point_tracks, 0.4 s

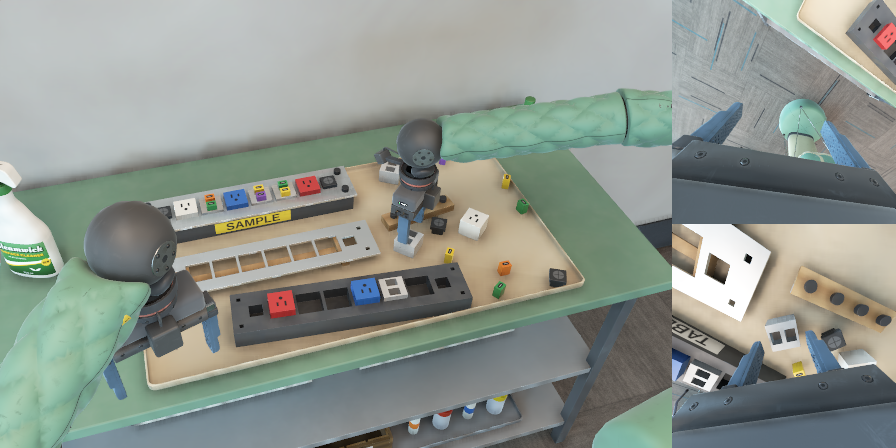R 149 5 1331, -1 71 70, 50 -60 62, 59. L -205 169 810, -1 71 70, 83 -38 40, 110. Camera 1004, 1 -71 -70
0: (415.6, 180.0, 1.247)
1: (401.2, 237.9, 1.307)
2: (418.3, 213.9, 1.356)
10: (147.0, 299.9, 0.726)
11: (214.3, 338.5, 0.836)
12: (113.9, 388.4, 0.784)

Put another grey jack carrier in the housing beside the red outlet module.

0: (415.4, 182.1, 1.250)
1: (401.0, 239.8, 1.310)
2: (418.1, 215.7, 1.359)
10: (147.1, 300.0, 0.726)
11: (214.2, 338.6, 0.836)
12: (113.8, 388.3, 0.784)
